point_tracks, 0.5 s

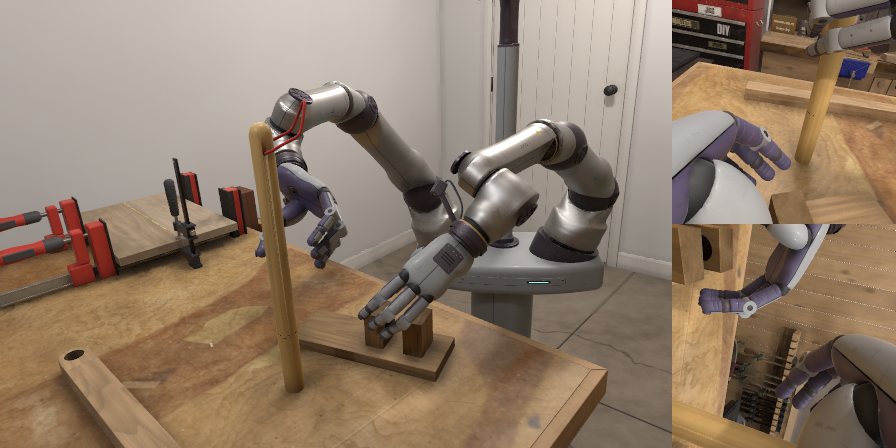R -64 39 721, -33 73 -59, 91 7 -42, 76, tips 16 5 137, 27 97 138, 5 98 138, -16 98 134. L 78 124 807, -54 61 58, 48 -34 81, 88, tips 17 1 137, 27 -103 138, 5 -104 138, -17 -104 134. Camera 488, -8 -94 -34
0: (319.4, 192.1, 0.792)
1: (262.1, 247.5, 0.740)
2: (320.3, 253.7, 0.701)
3: (0.016, 0.005, 0.137)
4: (0.027, 0.097, 0.138)
5: (0.005, 0.098, 0.138)
6: (-0.016, 0.098, 0.134)
10: (432.7, 258.2, 0.737)
11: (396.3, 285.6, 0.850)
12: (369.3, 317.2, 0.763)
13: (0.017, 0.001, 0.137)
14: (0.027, -0.103, 0.138)
15: (0.005, -0.104, 0.138)
16: (-0.017, -0.104, 0.134)

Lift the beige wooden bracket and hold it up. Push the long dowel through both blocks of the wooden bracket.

0: (310.6, 204.5, 0.778)
1: (260.0, 263.0, 0.721)
2: (301.7, 268.0, 0.693)
3: (0.016, 0.020, 0.137)
4: (0.025, 0.085, 0.138)
5: (0.005, 0.084, 0.138)
6: (-0.015, 0.084, 0.134)
10: (428.7, 273.7, 0.750)
11: (390.1, 302.4, 0.852)
12: (370.0, 325.9, 0.788)
13: (0.017, -0.015, 0.137)
14: (0.026, -0.091, 0.138)
15: (0.005, -0.094, 0.138)
16: (-0.016, -0.093, 0.134)
